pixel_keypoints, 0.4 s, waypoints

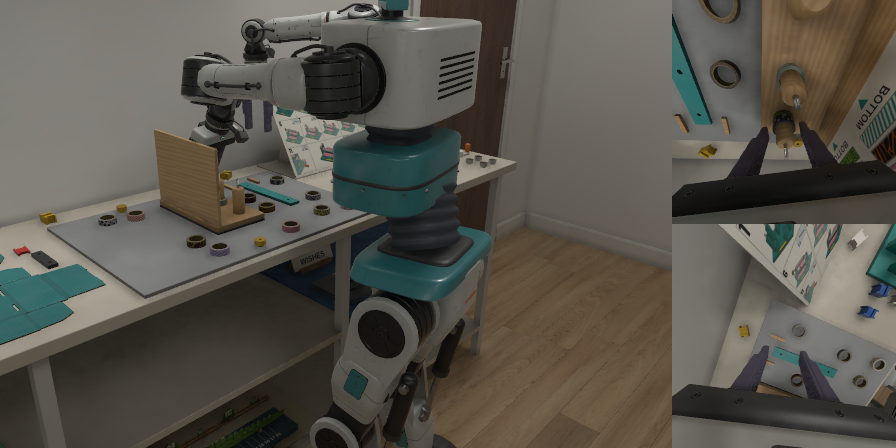R -221 -279 1686, -1 93 38, 87 20 -45, 56. L -358 -113 1558, -38 76 53, -50 32 -81, 57. Base. Camera 1359, 2 -93 -38

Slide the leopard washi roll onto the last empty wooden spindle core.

R420289500 L380338483359405479377394482 B500500500
